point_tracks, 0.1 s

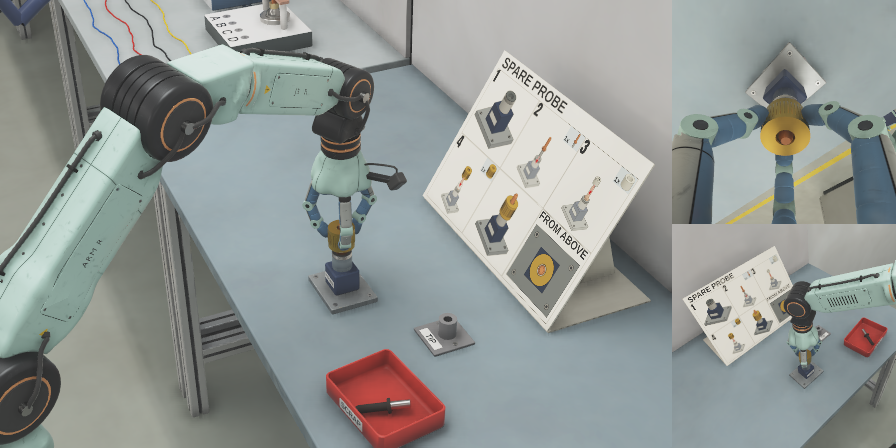R 9 13 1669, 1 82 57, -79 35 -50, 34, tips 0 -24 145, 22 13 145, -21 13 146. Camera 1066, -2 -83 -56
0: (340.0, 165.7, 1.601)
1: (354.2, 225.2, 1.682)
2: (327.0, 237.5, 1.656)
3: (0.000, -0.024, 0.145)
4: (0.022, 0.013, 0.145)
5: (-0.021, 0.013, 0.146)

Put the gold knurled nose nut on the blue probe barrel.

0: (340.1, 172.3, 1.607)
1: (350.7, 233.0, 1.684)
2: (330.8, 241.8, 1.665)
3: (0.000, 0.001, 0.132)
4: (-0.010, -0.005, 0.125)
5: (0.011, -0.006, 0.124)
